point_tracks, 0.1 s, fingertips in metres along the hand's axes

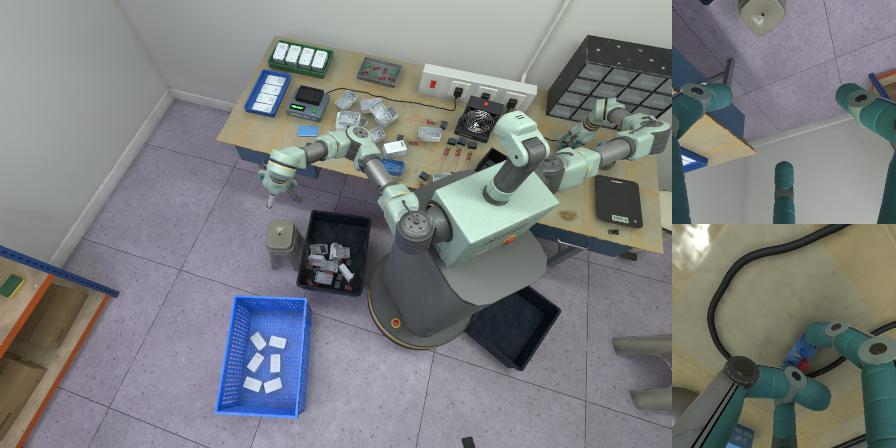R 1005 -325 1489, 2 42 91, 2 -91 42, 37, tips 0 26 111, 24 14 147, -23 14 147. L -216 -112 1186, -28 25 93, -21 93 -31, 88, tips 0 52 147, 45 -26 147, -45 -26 147. Base. Camera 1275, -2 -41 -91
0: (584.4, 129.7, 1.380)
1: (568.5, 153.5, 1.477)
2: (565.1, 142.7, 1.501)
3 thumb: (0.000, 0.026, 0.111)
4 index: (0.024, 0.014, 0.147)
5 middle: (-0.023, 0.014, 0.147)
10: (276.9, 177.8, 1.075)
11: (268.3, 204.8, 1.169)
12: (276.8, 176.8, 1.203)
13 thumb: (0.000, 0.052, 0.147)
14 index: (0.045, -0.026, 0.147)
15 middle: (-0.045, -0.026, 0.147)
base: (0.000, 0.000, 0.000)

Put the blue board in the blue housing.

0: (586.8, 124.2, 1.348)
1: (570.8, 147.4, 1.448)
2: (566.4, 139.5, 1.465)
4 index: (0.018, 0.013, 0.146)
5 middle: (-0.018, 0.014, 0.146)
10: (276.8, 178.0, 1.074)
11: (268.2, 205.1, 1.169)
12: (276.7, 176.8, 1.203)
